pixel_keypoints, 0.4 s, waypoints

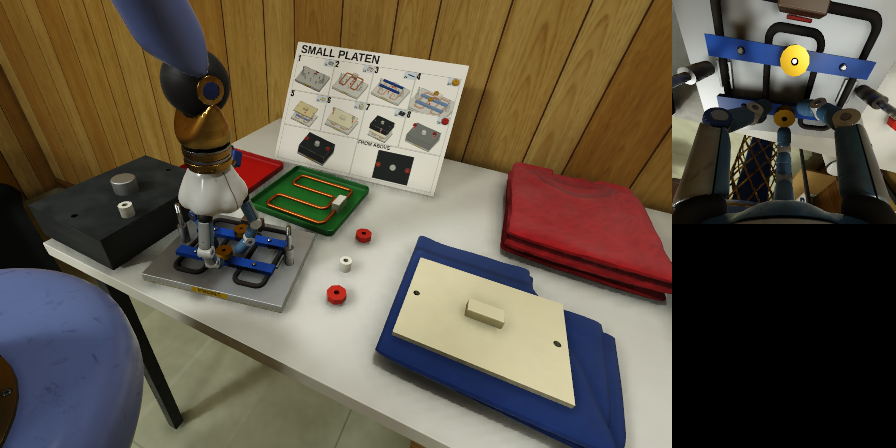R -178 40 538, -7 80 60, 82 39 -42, 34, tips 0 -25 147, 21 13 147, -22 13 146. Camera 416, 7 -80 -60

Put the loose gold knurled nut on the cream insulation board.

R377438499391518522383556477t500500500i500500500m499500500
